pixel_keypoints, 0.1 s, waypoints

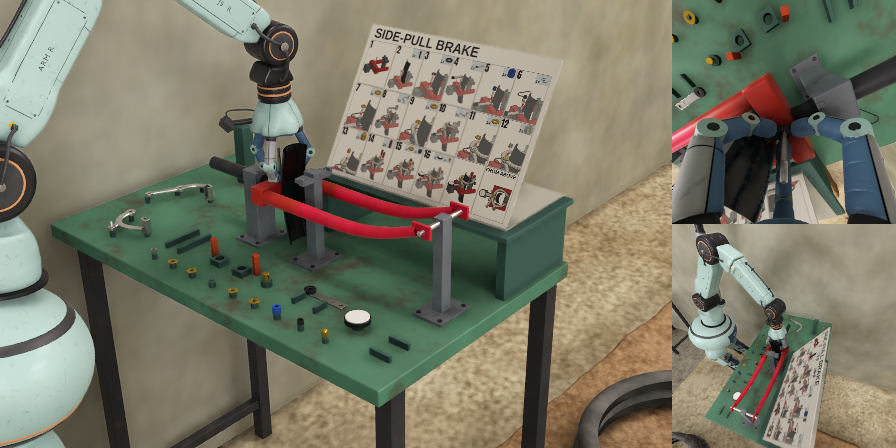R -102 -86 1765, 4 90 43, 23 -43 88, 19, tips 0 -18 133, 15 9 133, -15 8 132. Base. Camera 826, -3 -90 -43

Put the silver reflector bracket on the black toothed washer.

R438330499438433492448414505t500487501i511506500m489506500 B500500500
